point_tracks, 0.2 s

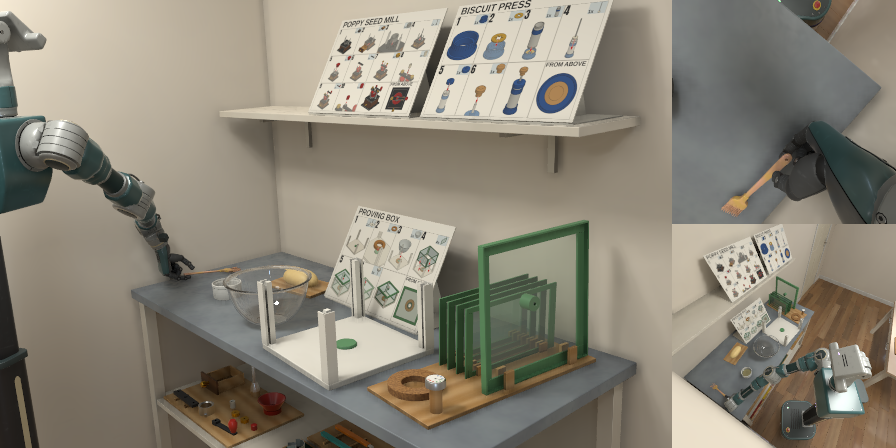R -504 163 2375, 75 33 58, -36 93 -5, 7, tips 15 31 124, 16 63 126, 7 44 71, -10 41 63, -22 39 57. Base. Camera 710, -5 -97 -23
0: (156.7, 260.3, 2.306)
1: (189.6, 267.0, 2.376)
2: (186.6, 274.3, 2.375)
3: (0.015, 0.031, 0.124)
4: (0.016, 0.063, 0.126)
5: (0.007, 0.044, 0.071)
6: (-0.010, 0.041, 0.063)
7: (-0.022, 0.039, 0.057)
base: (0.000, 0.000, 0.000)

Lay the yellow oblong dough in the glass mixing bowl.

0: (156.7, 260.4, 2.306)
1: (189.6, 267.0, 2.376)
2: (186.6, 274.4, 2.375)
4: (0.016, 0.063, 0.125)
5: (0.007, 0.044, 0.074)
6: (-0.010, 0.041, 0.065)
7: (-0.022, 0.039, 0.059)
